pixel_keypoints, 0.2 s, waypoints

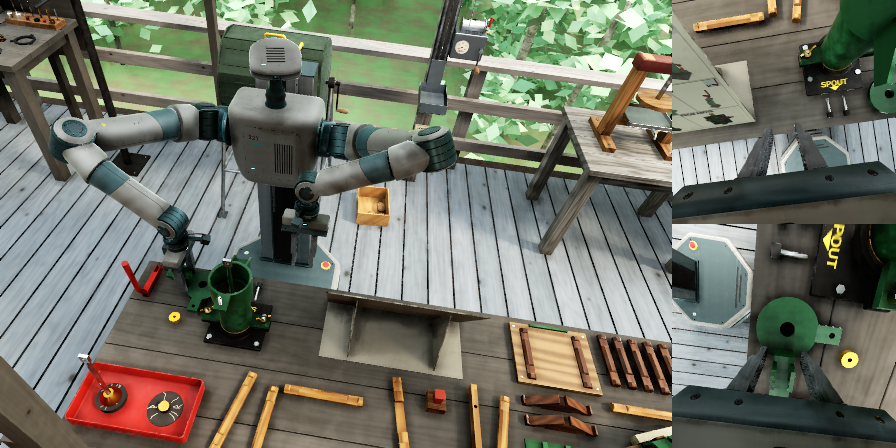R -469 174 1411, -7 69 72, -14 71 -69, 62. L -100 112 1339, -11 82 56, -99 -16 4, 40. Base. Camera 1206, 8 -69 -72

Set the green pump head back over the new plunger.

R345544500354573490349588510 L469506500
